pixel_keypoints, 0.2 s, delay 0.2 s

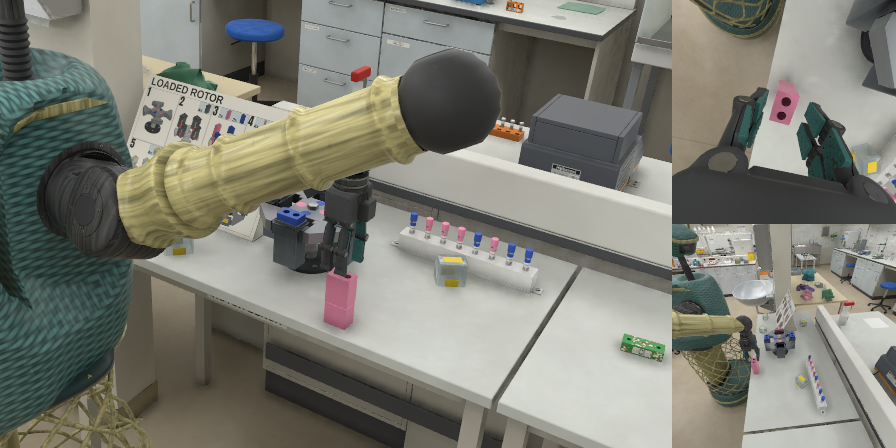R 13 61 1473, -8 88 47, 51 -37 78, 50. Base. Camera 881, 7 -88 -46

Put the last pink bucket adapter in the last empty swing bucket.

R512477505497574505516550505 B500500500
